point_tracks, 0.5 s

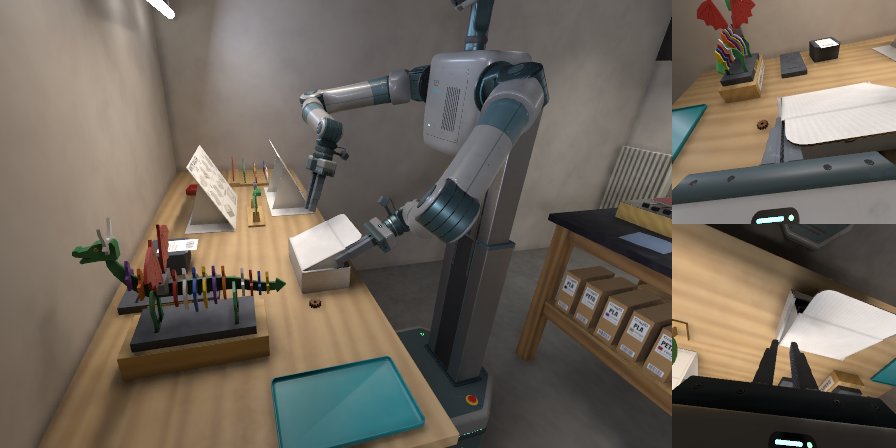R -87 -58 1159, -26 95 19, 46 30 -84, 22. L 10 103 1006, -86 52 -5, -27 -37 89, 2. Base. Camera 1478, 4 -91 -40
0: (318.3, 171.3, 1.137)
1: (306.9, 204.3, 1.177)
2: (311.9, 207.5, 1.142)
10: (373.1, 236.9, 1.012)
11: (337.3, 256.4, 1.016)
12: (339.4, 259.8, 0.996)
base: (0.000, 0.000, 0.000)

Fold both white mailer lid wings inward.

0: (301.6, 180.3, 1.085)
1: (291.2, 214.8, 1.152)
2: (307.7, 220.8, 1.057)
10: (374.3, 239.1, 1.016)
11: (338.1, 257.6, 1.017)
12: (340.1, 260.7, 0.999)
